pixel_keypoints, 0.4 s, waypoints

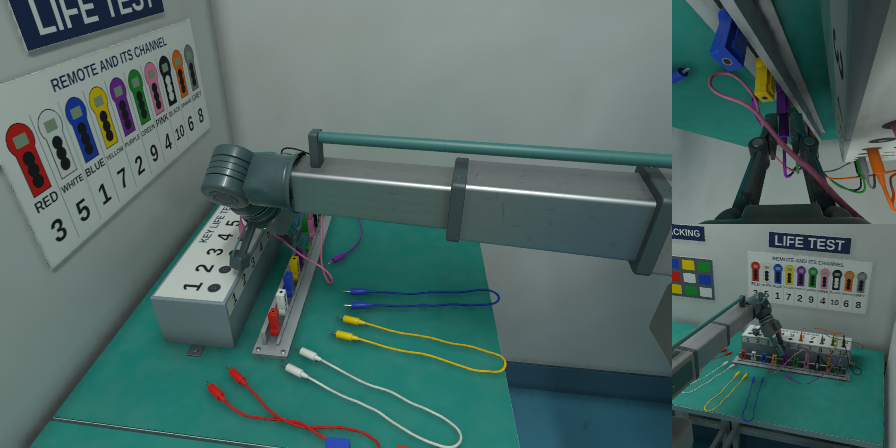R -76 27 828, 31 41 86, -87 -23 43, 14. Base. Camera 538, -4 -85 -53

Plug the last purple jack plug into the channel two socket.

R423405432463468435444461440 B500500500
